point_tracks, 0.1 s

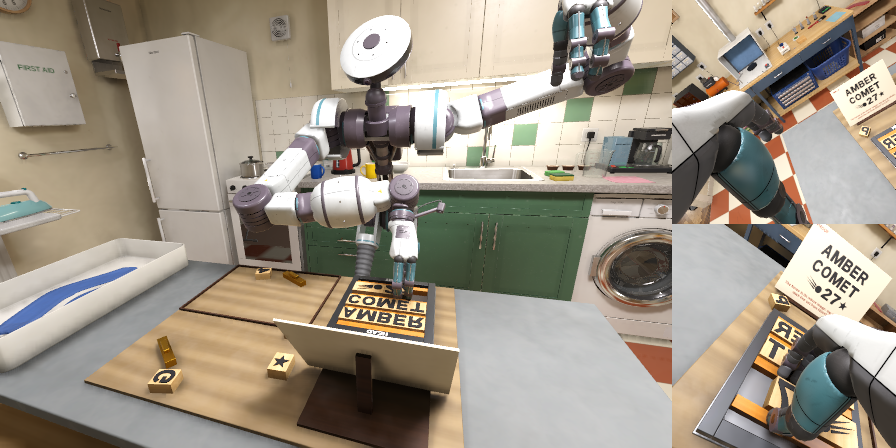R 182 163 805, 5 95 30, -31 30 -90, 43, tips 21 25 153, 30 89 155, 6 89 155. L 440 -283 587, 5 95 32, 31 -32 89, 119, tips 21 14 152, 30 -130 154, 6 -130 154. Base. Camera 1288, -5 -95 -32
0: (405.9, 242.6, 0.769)
1: (406.5, 280.1, 0.834)
2: (403.8, 291.9, 0.777)
3: (0.021, 0.025, 0.153)
4: (0.030, 0.089, 0.155)
5: (0.006, 0.089, 0.155)
10: (580.8, -1.8, 0.548)
11: (556.2, 76.7, 0.649)
12: (583.0, 68.4, 0.525)
13: (0.021, 0.014, 0.152)
14: (0.030, -0.130, 0.154)
15: (0.006, -0.130, 0.154)
base: (0.000, 0.000, 0.000)

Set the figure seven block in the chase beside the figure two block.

0: (406.1, 242.7, 0.769)
1: (406.6, 280.1, 0.835)
2: (403.8, 292.3, 0.776)
3: (0.021, 0.024, 0.153)
4: (0.030, 0.091, 0.155)
5: (0.006, 0.091, 0.155)
10: (581.2, -1.7, 0.548)
11: (556.5, 76.9, 0.649)
12: (583.3, 68.6, 0.524)
